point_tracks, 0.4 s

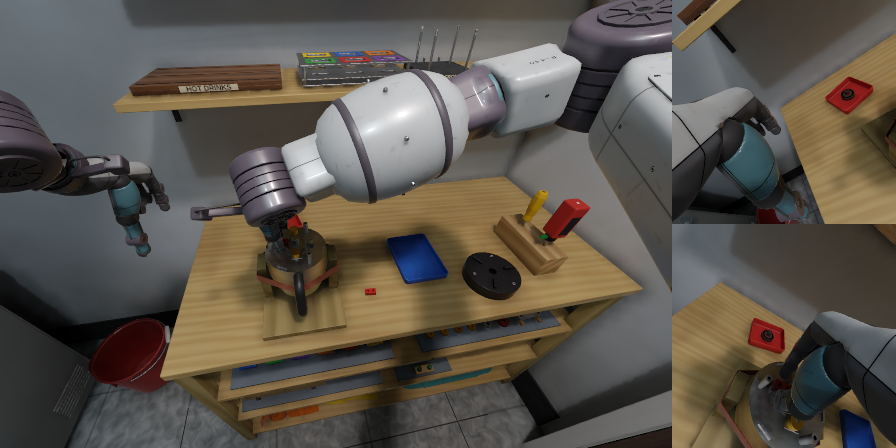R -126 30 577, -1 71 71, -11 -70 70, 10, tips 21 37 153, 23 79 155, 9 56 90. L -357 -2 508, 0 74 67, 18 66 -73, 72, tips 22 5 153, 21 -120 154, 8 -54 93. Base. Head -10 42. Camera 618, 0 -74 -67
0: (269.2, 194.3, 0.492)
1: (277.8, 241.7, 0.566)
2: (278.4, 231.8, 0.587)
3: (0.021, 0.037, 0.153)
4: (0.023, 0.079, 0.155)
5: (0.009, 0.056, 0.090)
10: (118.0, 168.0, 0.427)
11: (144.0, 238.6, 0.474)
12: (159.9, 207.6, 0.541)
13: (0.022, 0.005, 0.153)
14: (0.021, -0.120, 0.154)
15: (0.008, -0.054, 0.093)
base: (0.000, 0.000, 0.000)
head: (-0.173, 0.734)

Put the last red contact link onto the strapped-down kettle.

0: (283.7, 177.2, 0.466)
1: (290.8, 229.6, 0.540)
2: (291.0, 218.9, 0.562)
3: (0.021, 0.035, 0.153)
4: (0.023, 0.080, 0.155)
5: (0.009, 0.055, 0.092)
10: (117.9, 167.9, 0.427)
11: (144.0, 238.6, 0.474)
12: (159.8, 207.6, 0.541)
13: (0.022, 0.004, 0.153)
15: (0.008, -0.054, 0.092)
base: (0.000, 0.000, -0.001)
head: (-0.176, 0.734)
